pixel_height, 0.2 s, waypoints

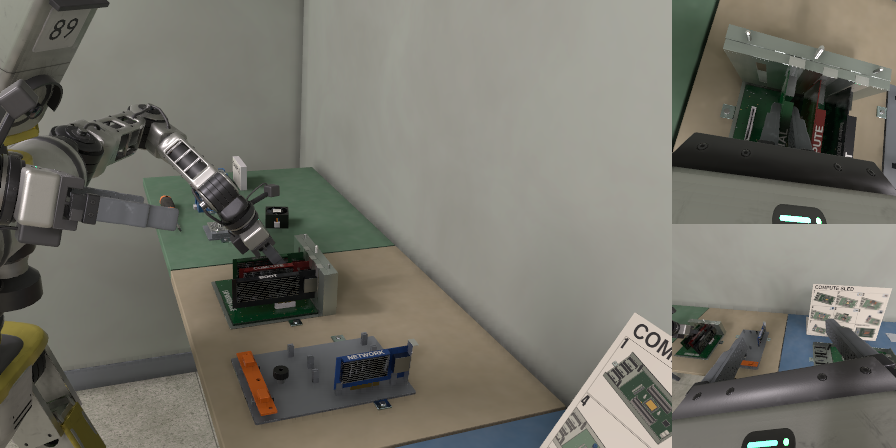R -179 248 622, 85 29 44, 51 -22 -83, 110. L -88 599 1242, 56 80 21, 35 0 -94, 12. Base. Camera 665, 2 38 93, 100 -5 0

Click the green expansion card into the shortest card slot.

L279268054499500501488
